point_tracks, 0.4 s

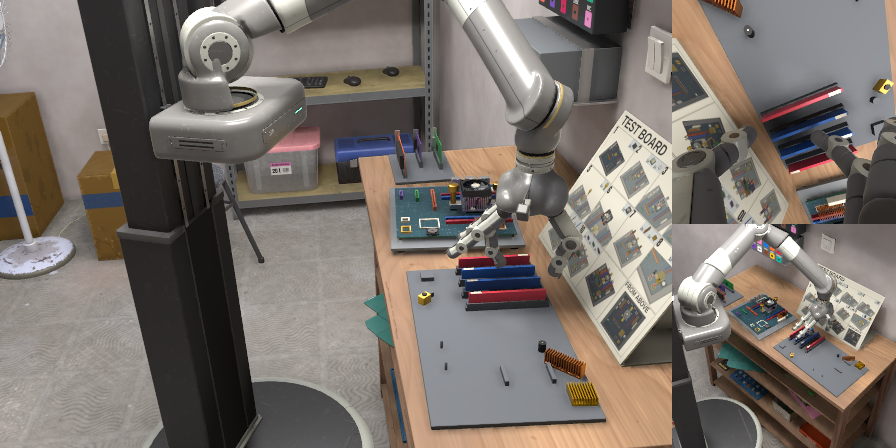R 329 63 1206, 6 88 46, -90 -15 41, 71, tips 0 -48 176, 30 123 159, 0 46 178, -30 122 159. Base. Camera 717, -7 -89 -46
0: (530.9, 196.8, 1.151)
1: (553.3, 264.4, 1.188)
2: (500.0, 255.2, 1.225)
3: (0.000, -0.048, 0.176)
4: (0.030, 0.123, 0.159)
5: (0.000, 0.046, 0.178)
6: (-0.030, 0.122, 0.159)
base: (0.000, 0.000, 0.000)

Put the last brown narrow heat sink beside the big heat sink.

0: (550.8, 221.2, 1.062)
1: (573.7, 296.1, 1.092)
2: (518.2, 281.1, 1.140)
4: (0.030, 0.125, 0.157)
5: (0.000, 0.045, 0.178)
6: (-0.030, 0.125, 0.156)
